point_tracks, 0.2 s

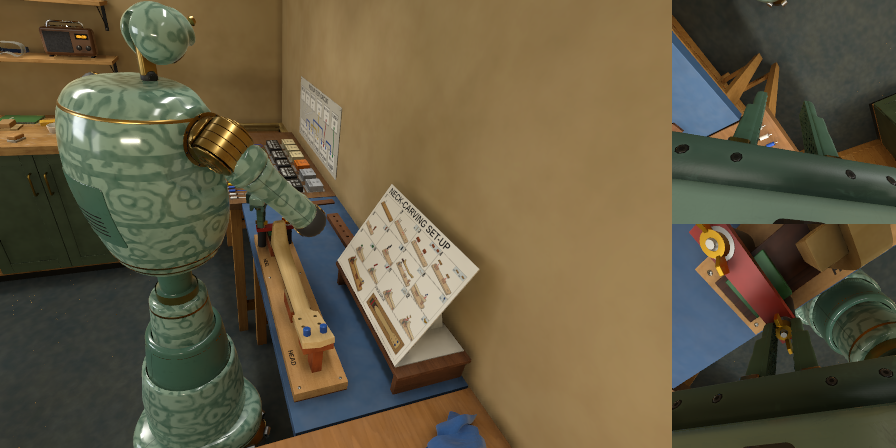R -258 -5 1277, -7 86 51, -6 51 -86, 17. L -557 -214 1402, -8 86 51, -91 -27 30, 37. Base. Camera 1656, 8 -86 -51
0: (259.3, 190.2, 1.215)
1: (261.8, 218.8, 1.292)
2: (259.3, 224.2, 1.261)
10: (184.8, 135.9, 1.341)
11: (182.7, 165.0, 1.411)
12: (194.7, 168.4, 1.393)
base: (0.000, 0.000, 0.000)

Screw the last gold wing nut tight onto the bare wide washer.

0: (259.4, 189.9, 1.215)
1: (262.1, 220.0, 1.285)
2: (259.0, 222.5, 1.269)
10: (184.7, 135.9, 1.341)
11: (182.7, 165.0, 1.411)
12: (194.7, 168.4, 1.393)
